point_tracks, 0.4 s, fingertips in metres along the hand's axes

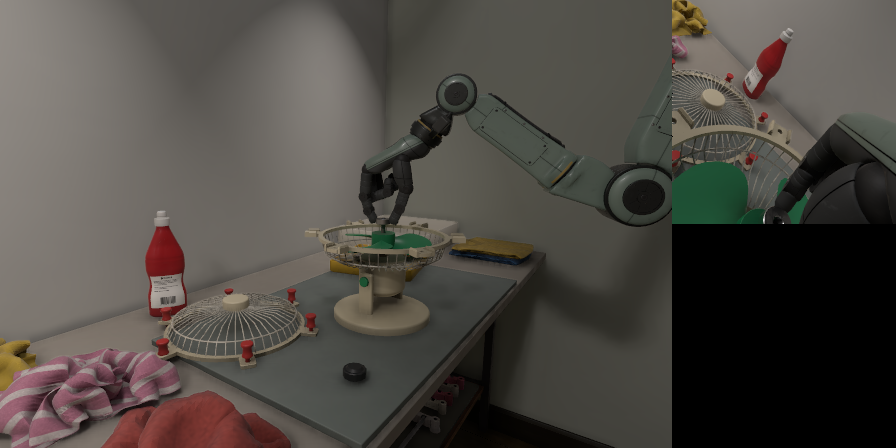R 97 -18 813, -2 98 18, -93 -8 36, 10, tips 20 37 149, 21 78 150, 8 54 76, -13 52 67. Base. Camera 347, 0 -98 -17
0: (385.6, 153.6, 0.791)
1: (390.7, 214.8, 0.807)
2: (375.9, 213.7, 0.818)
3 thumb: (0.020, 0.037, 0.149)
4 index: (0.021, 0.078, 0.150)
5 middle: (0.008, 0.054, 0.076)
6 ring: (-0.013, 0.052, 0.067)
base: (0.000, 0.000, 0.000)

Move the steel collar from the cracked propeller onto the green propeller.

0: (385.4, 161.6, 0.794)
1: (387.9, 222.3, 0.812)
2: (378.2, 221.5, 0.819)
3 thumb: (0.022, 0.045, 0.147)
4 index: (0.022, 0.070, 0.148)
